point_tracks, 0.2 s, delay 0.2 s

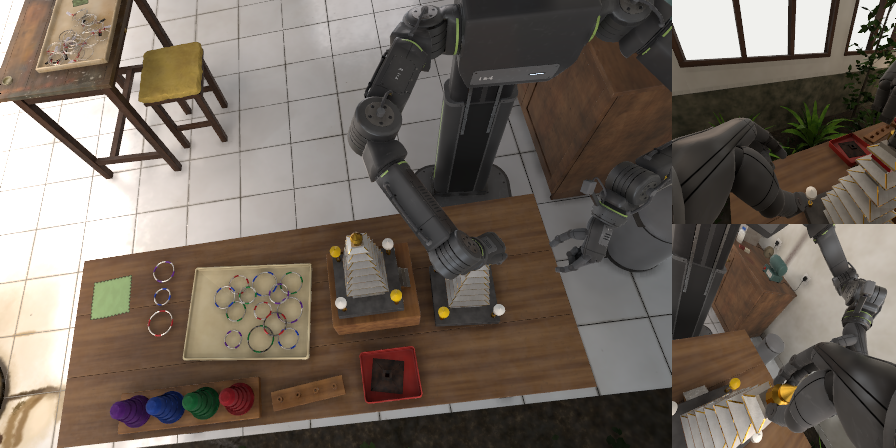R 313 68 970, 14 41 90, 86 -51 10, 18, tips 13 24 104, 20 55 105, 5 55 104, -8 34 52, -17 33 47. L 476 69 959, -53 36 77, -2 -91 42, 28, tips 12 -11 104, 12 -67 105, 5 -36 62, -8 -34 55, -18 -33 50. Base. Camera 2073, -14 -41 -90
0: (488.3, 233.0, 0.862)
1: (471.7, 259.0, 0.968)
2: (486.3, 249.9, 0.972)
3: (0.013, 0.024, 0.104)
4: (0.020, 0.055, 0.105)
5: (0.005, 0.055, 0.104)
6: (-0.008, 0.034, 0.052)
7: (-0.017, 0.033, 0.047)
10: (612.9, 236.2, 0.867)
11: (554.1, 244.8, 0.969)
12: (559.2, 265.9, 0.949)
13: (0.012, -0.011, 0.104)
14: (0.012, -0.067, 0.105)
15: (0.005, -0.036, 0.062)
16: (-0.008, -0.034, 0.055)
17: (-0.018, -0.033, 0.050)
base: (0.000, 0.000, 0.000)

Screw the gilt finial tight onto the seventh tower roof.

0: (488.6, 232.8, 0.862)
1: (473.2, 254.2, 0.972)
2: (484.4, 254.3, 0.968)
3: (0.013, 0.036, 0.101)
4: (0.019, 0.050, 0.103)
5: (0.005, 0.051, 0.102)
6: (-0.008, 0.034, 0.050)
7: (-0.018, 0.034, 0.044)
10: (613.4, 236.1, 0.867)
11: (554.5, 244.7, 0.969)
12: (559.7, 265.8, 0.948)
14: (0.013, -0.068, 0.105)
15: (0.005, -0.037, 0.061)
